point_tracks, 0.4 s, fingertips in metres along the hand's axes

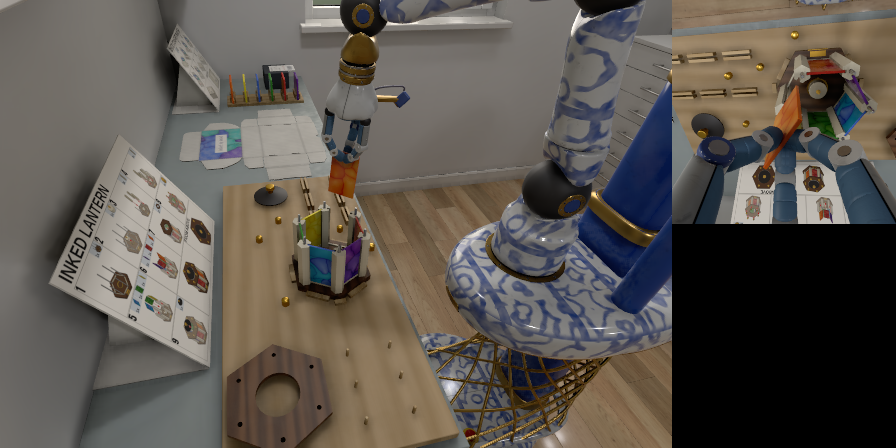R 18 -135 728, -10 72 68, -37 61 -70, 0, tips 0 -9 147, 5 5 146, -6 5 145. Base. Camera 639, 3 -77 -64
0: (352.6, 93.9, 0.646)
1: (346.3, 150.9, 0.735)
2: (342.7, 155.9, 0.721)
3 thumb: (0.000, -0.009, 0.147)
4 index: (0.005, 0.005, 0.146)
5 middle: (-0.006, 0.005, 0.145)
base: (0.000, 0.000, 0.000)

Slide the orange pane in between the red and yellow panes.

0: (351.9, 107.2, 0.653)
1: (345.6, 161.0, 0.745)
2: (341.6, 168.2, 0.726)
3 thumb: (0.000, 0.008, 0.137)
4 index: (-0.012, -0.007, 0.132)
5 middle: (0.011, -0.007, 0.132)
